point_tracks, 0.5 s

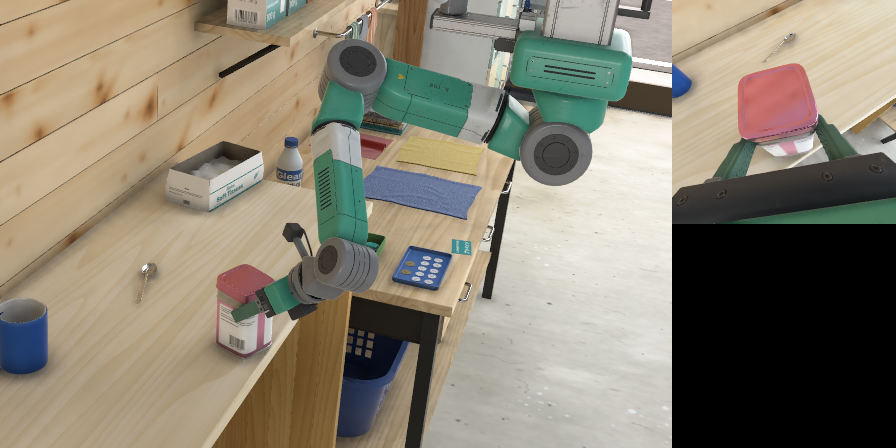R -130 134 1643, -65 32 69, 62 -29 73, 73. Base. Camera 919, 9 -90 -43
0: (301.9, 284.0, 1.560)
1: (236.2, 314.7, 1.609)
2: (274.9, 295.0, 1.677)
base: (0.000, 0.000, 0.000)

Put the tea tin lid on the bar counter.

0: (297.9, 277.3, 1.563)
1: (230.1, 318.5, 1.600)
2: (280.4, 292.8, 1.689)
